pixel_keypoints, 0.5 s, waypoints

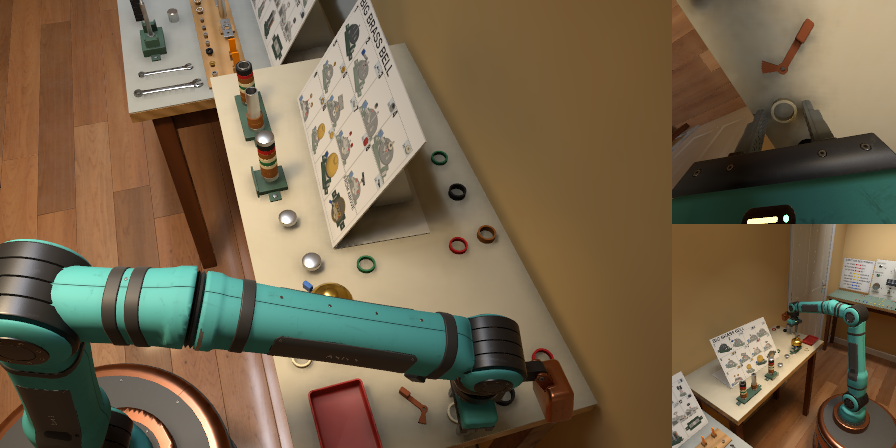R 195 294 950, 0 58 82, -8 -81 58, 50. Camera 959, 0 -58 -81

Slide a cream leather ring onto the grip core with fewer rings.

R636735502623788515620765488
